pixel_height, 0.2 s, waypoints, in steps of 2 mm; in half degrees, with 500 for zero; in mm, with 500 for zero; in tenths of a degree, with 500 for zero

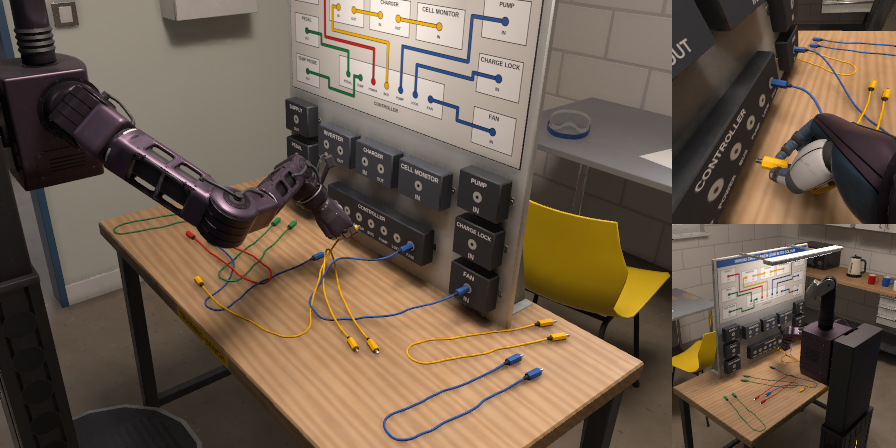R 32 667 1298, 33 72 61, 56 38 -74, 1, tips 12 30 104, 14 50 105, 5 38 53, -9 36 47, -18 35 43. Base. Camera 1568, 0 45 89, 100 0 0

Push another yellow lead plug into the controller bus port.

R350229450500500499499t505520492i502479491m500500501r500500500l500499500 B500500500
